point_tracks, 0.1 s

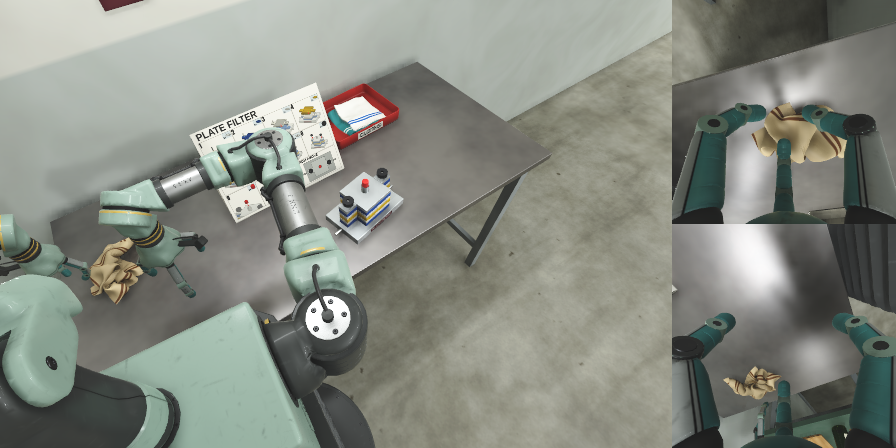R -363 108 815, 4 56 83, -46 74 -48, 119, tips 0 -68 147, 58 34 146, -59 34 147. L -724 153 952, 5 56 82, -75 -52 41, 47, tips 0 32 146, 27 -16 146, -27 -16 146. Base. Camera 913, -5 -57 -82
0: (156.2, 242.7, 0.716)
1: (199.5, 246.1, 0.848)
2: (159.3, 294.1, 0.781)
3: (0.000, -0.068, 0.147)
4: (0.058, 0.034, 0.146)
5: (-0.059, 0.034, 0.147)
10: (37.5, 257.9, 0.853)
11: (65.4, 271.9, 0.966)
12: (76.2, 286.4, 0.939)
13: (0.000, 0.032, 0.146)
14: (0.027, -0.016, 0.146)
15: (-0.027, -0.016, 0.146)
base: (0.000, 0.000, 0.000)

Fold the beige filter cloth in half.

0: (156.2, 242.7, 0.716)
1: (199.6, 246.0, 0.849)
2: (159.2, 294.2, 0.781)
4: (0.059, 0.034, 0.146)
10: (39.3, 260.0, 0.854)
11: (67.1, 276.1, 0.962)
12: (77.6, 285.6, 0.944)
13: (0.000, 0.023, 0.143)
14: (0.016, -0.010, 0.142)
15: (-0.016, -0.009, 0.142)
